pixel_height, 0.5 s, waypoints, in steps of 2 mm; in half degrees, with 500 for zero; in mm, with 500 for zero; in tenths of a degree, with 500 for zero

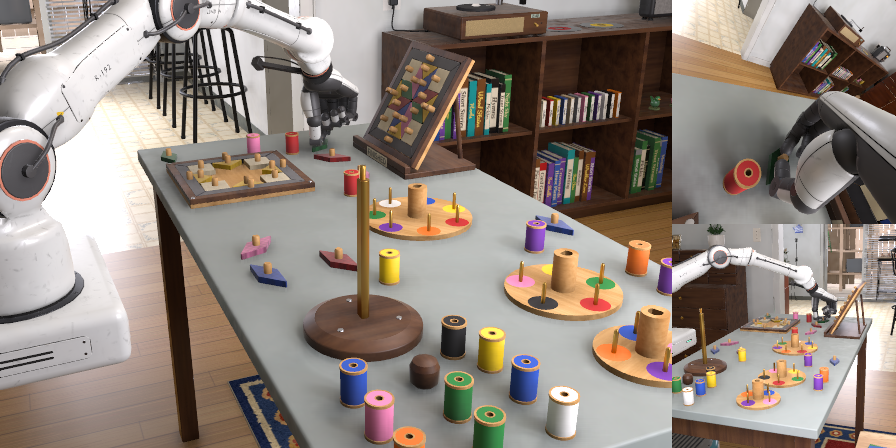R -39 476 1677, 1 100 4, 28 -5 96, 0, tips 24 50 156, 26 80 158, 9 62 105, -14 57 94, -30 56 85. Base. Camera 1246, -1 37 93, 100 1 0

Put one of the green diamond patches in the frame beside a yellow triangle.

R321136392t501506497i501494496m500500493r500500494l501501494 B500500500
